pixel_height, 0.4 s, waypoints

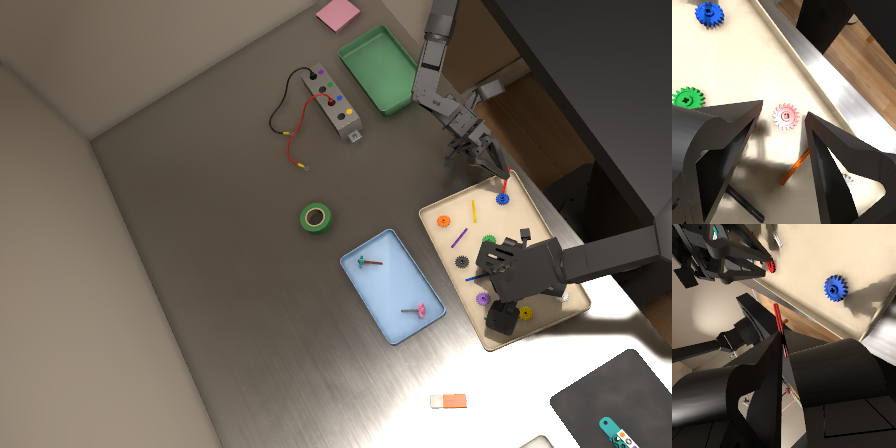R 54 1104 574, 64 49 -58, -27 86 43, 3. L 90 1164 436, 27 81 53, 89 1 -46, 40. Camera 1188, -21 89 41, 97 23 0

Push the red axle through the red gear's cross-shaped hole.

R503172084500500500497 L532255016500500500500
